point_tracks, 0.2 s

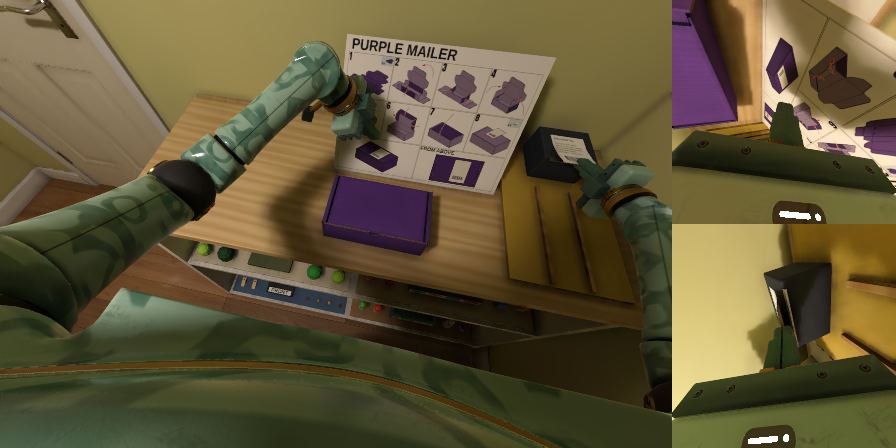R 557 -133 600, 8 -68 73, -7 73 68, 0. L 85 -205 605, 56 24 79, 22 -97 14, 0. Base. Camera 571, 0 -48 -88
0: (619.5, 196.2, 0.512)
1: (585.4, 160.0, 0.593)
2: (579.1, 167.9, 0.607)
10: (344.1, 101.0, 0.510)
11: (373.2, 128.9, 0.607)
12: (371.4, 136.9, 0.604)
base: (0.000, 0.000, 0.000)

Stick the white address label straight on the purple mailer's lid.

0: (636.4, 187.6, 0.484)
1: (597.9, 151.0, 0.565)
2: (591.0, 159.4, 0.578)
10: (343.9, 101.0, 0.509)
11: (373.1, 128.9, 0.606)
12: (371.3, 137.0, 0.603)
